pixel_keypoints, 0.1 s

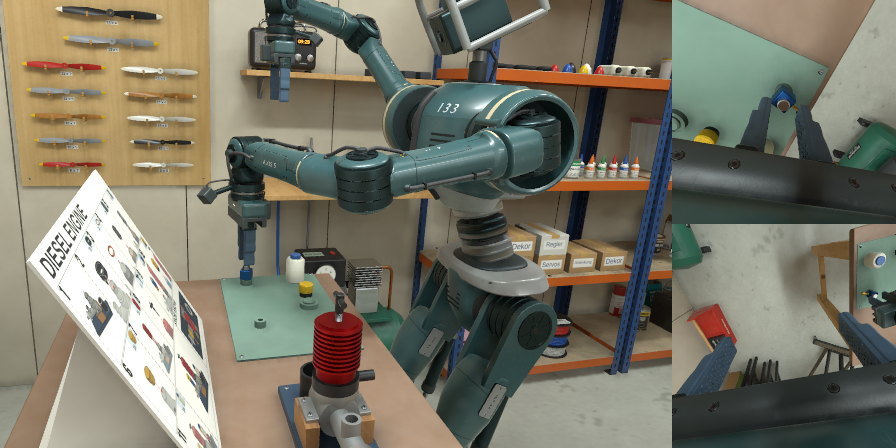R -135 -305 1248, -5 96 26, 29 26 -92, 110. L -180 65 1054, -5 97 25, -43 -25 87, 27. Base. Camera 403, 5 -96 -26

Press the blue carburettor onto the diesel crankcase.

R444228500 L410467502 B500500500
